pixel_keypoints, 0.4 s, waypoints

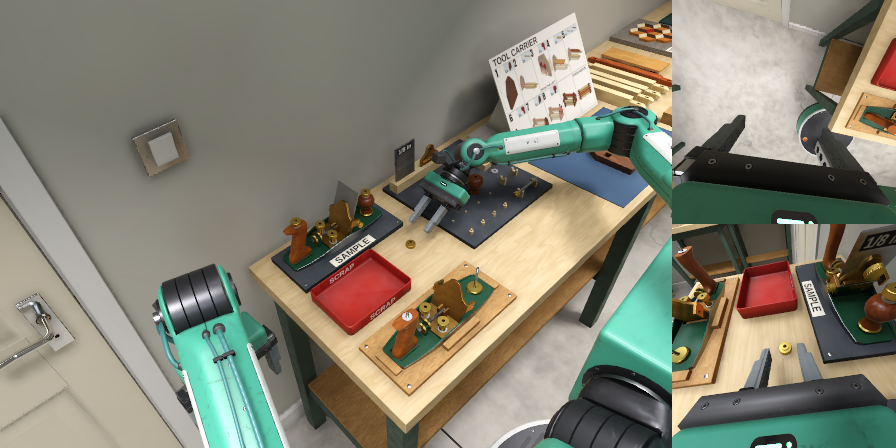R 208 -2 1202, -58 81 4, -65 -49 58, 38. L -134 238 690, 9 72 69, 72 -52 46, 110. Base. Camera 894, -9 -72 -69

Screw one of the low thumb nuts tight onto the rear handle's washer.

R611445509592512508575495509 L383680500440705500366800500 B500500500
